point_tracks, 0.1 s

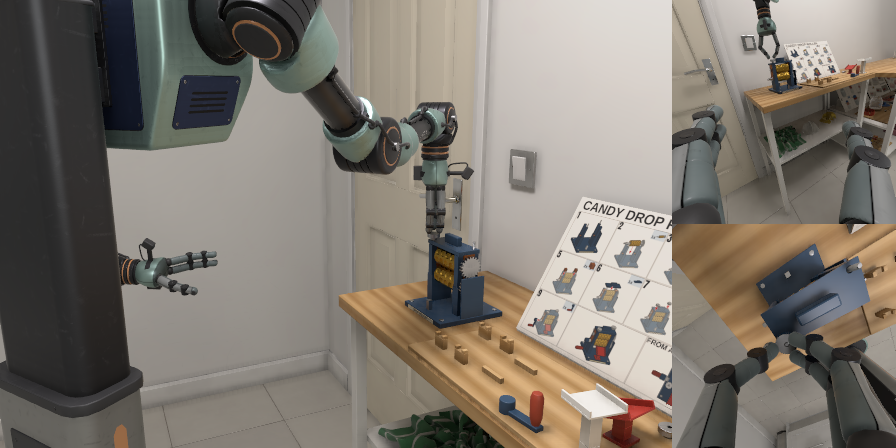R 219 1 1280, 2 97 23, -8 23 -97, 11, tips 0 -15 145, 12 13 147, -12 13 147. L -308 114 1308, 100 2 -9, -9 41 -91, 126, tips 0 75 145, 12 -74 147, -12 -74 147. Base. Camera 1339, -2 -97 -23
0: (433.7, 170.3, 1.253)
1: (432.2, 222.0, 1.294)
2: (433.4, 225.2, 1.265)
3: (0.000, -0.015, 0.145)
4: (0.012, 0.013, 0.147)
5: (-0.012, 0.013, 0.147)
10: (149.8, 271.4, 1.319)
11: (190.2, 289.6, 1.242)
12: (209.8, 257.9, 1.374)
13: (0.000, 0.075, 0.145)
14: (0.012, -0.074, 0.147)
15: (-0.012, -0.074, 0.147)
base: (0.000, 0.000, 0.000)

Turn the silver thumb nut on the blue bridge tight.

0: (432.7, 169.8, 1.251)
1: (428.3, 221.8, 1.292)
2: (435.6, 224.5, 1.265)
3: (0.000, -0.014, 0.145)
10: (149.3, 271.4, 1.318)
11: (189.7, 289.6, 1.241)
12: (209.3, 257.9, 1.373)
